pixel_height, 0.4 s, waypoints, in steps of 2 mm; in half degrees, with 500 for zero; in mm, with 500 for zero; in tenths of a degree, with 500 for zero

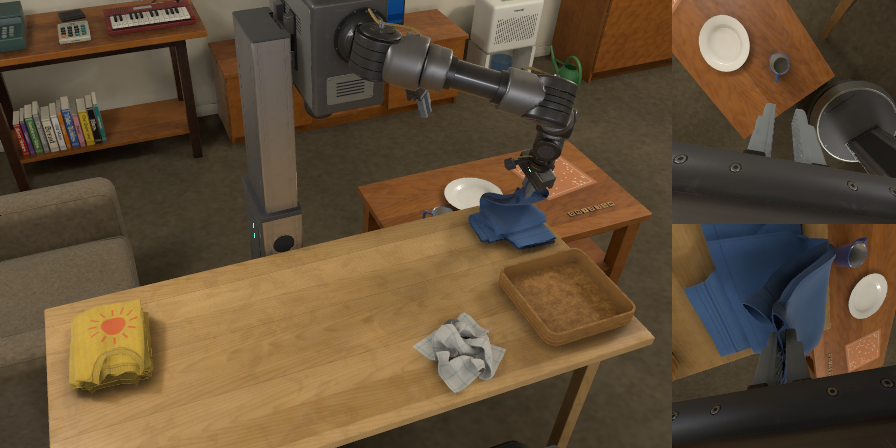R 533 1124 1490, -4 96 28, -36 -27 89, 6. L 284 1075 1842, 26 97 0, -48 13 -87, 20. Base. Camera 2037, 0 64 77, 100 0 0

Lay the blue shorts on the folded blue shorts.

R529206440519499511499 L425110481 B500500500
